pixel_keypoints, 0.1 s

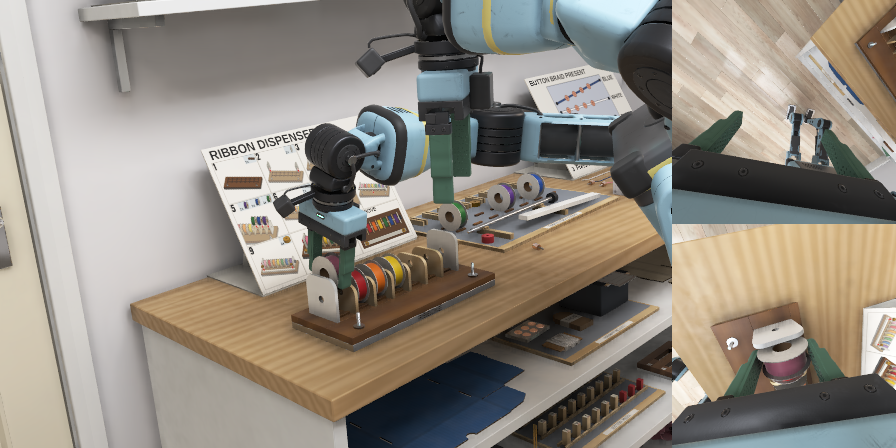R -10 77 1277, -4 90 44, -66 -35 66, 62. L 130 -51 873, 8 96 28, 30 -29 91, 110. Base. Camera 523, -8 -96 -28

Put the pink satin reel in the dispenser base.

R497491506509603508480578502 L611267500
